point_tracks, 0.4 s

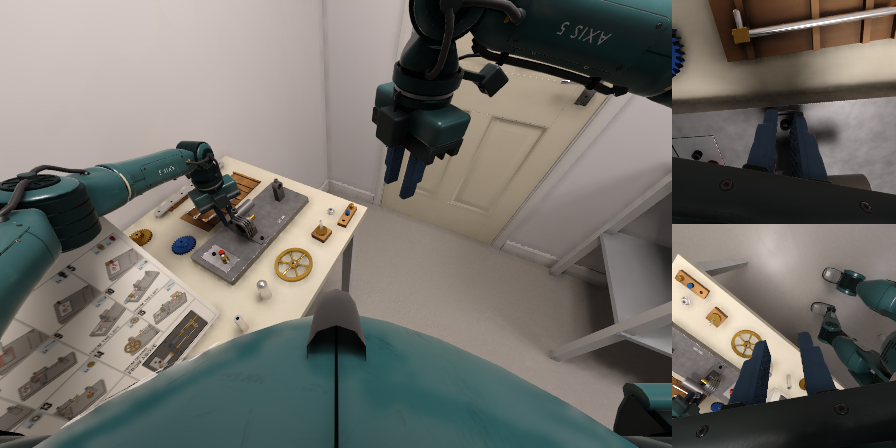R 94 -62 376, -1 65 76, 47 67 -57, 28. L -306 -13 731, 6 68 73, 75 -51 42, 14. Base. Head 0 50. Camera 592, 0 -64 -77
0: (419.7, 97.6, 0.285)
1: (389.1, 172.0, 0.390)
2: (409.1, 190.9, 0.362)
10: (210.4, 185.2, 0.643)
11: (233.2, 215.4, 0.738)
12: (222.2, 221.5, 0.724)
base: (0.000, 0.000, 0.000)
head: (0.001, 0.874)

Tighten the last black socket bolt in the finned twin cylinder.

0: (419.6, 97.5, 0.285)
1: (389.1, 171.9, 0.390)
2: (409.0, 190.8, 0.363)
10: (207.2, 188.1, 0.636)
11: (227.5, 215.0, 0.739)
12: (225.6, 223.9, 0.718)
